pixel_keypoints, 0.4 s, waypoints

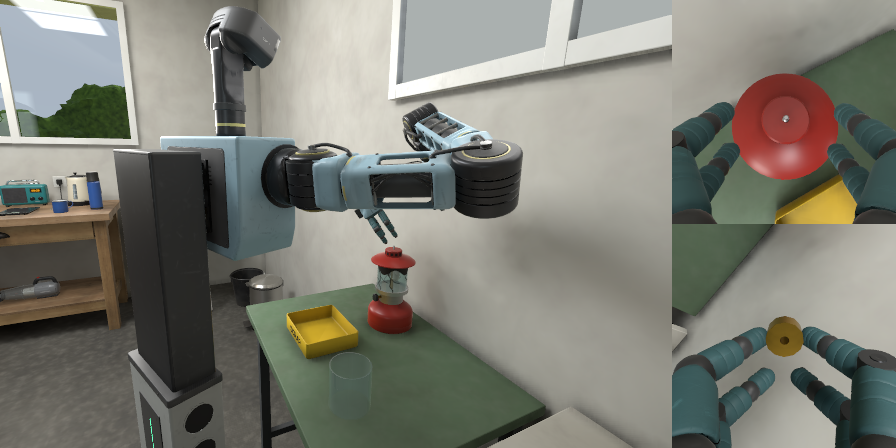R 286 -63 864, 44 73 53, 19 -65 74, 22, tips 18 -19 131, 19 20 131, -19 13 130, -19 -15 130. L 169 30 1109, 57 81 15, -6 22 -97, 75, tips 19 45 131, 19 -45 131, -19 -45 131, -19 45 131. Base. Camera 600, 2 -97 -23

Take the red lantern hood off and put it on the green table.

R597404501610466508610457494t500510496i500485495m500491497r500509497 L531470498553519503551509494t500500500i500500500m500500500r500501500 B500500500
